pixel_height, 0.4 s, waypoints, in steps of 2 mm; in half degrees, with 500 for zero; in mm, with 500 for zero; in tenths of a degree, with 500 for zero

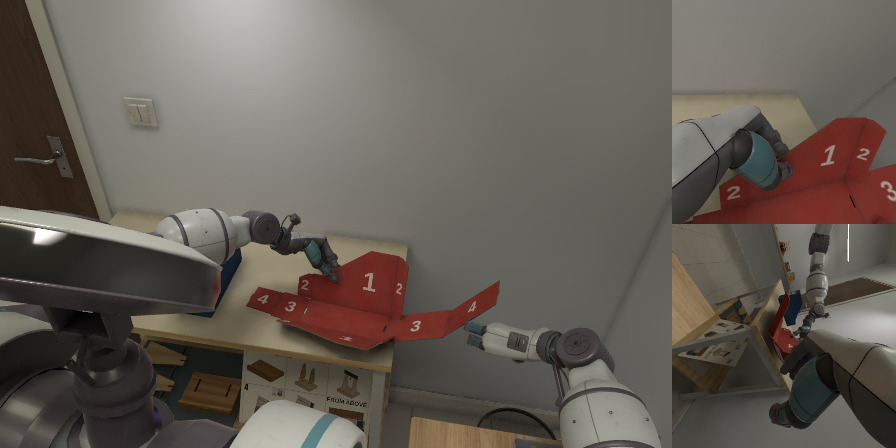R 351 985 812, 2 73 68, -95 -19 24, 55, tips 22 20 153, 29 95 155, 6 96 154. L -8 1021 1069, 59 67 -45, -35 -29 -89, 0, tips 23 -47 152, 29 -65 155, 6 -63 153. Base. Camera 1913, 0 62 78, 100 0 0

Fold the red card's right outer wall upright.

R465318487480502519501t500500500i500500500m499500501 L332277447532500486500t501470487i499527486m500504498 B500500500
